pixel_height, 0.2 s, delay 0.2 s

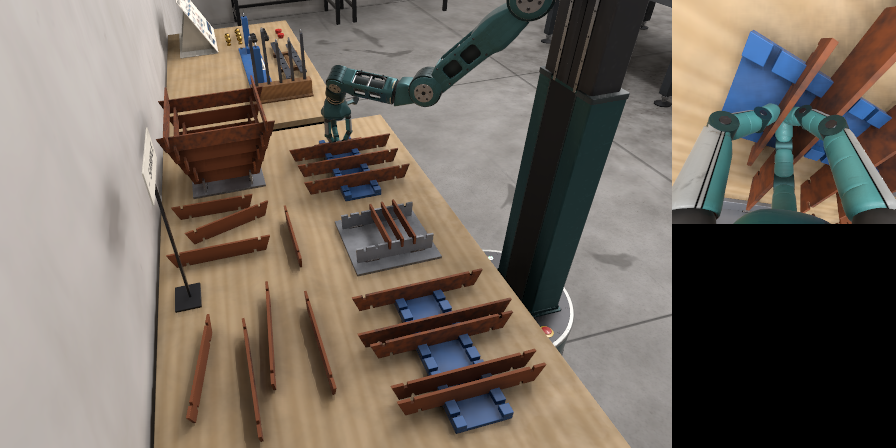R -31 817 1468, 2 100 -10, 25 -10 -96, 0, tips 0 -13 152, 5 3 152, -5 3 151. Base. Camera 851, -3 62 78, 100 5 0

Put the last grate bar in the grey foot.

R338131081501494500529t500527483i470483473m529483474
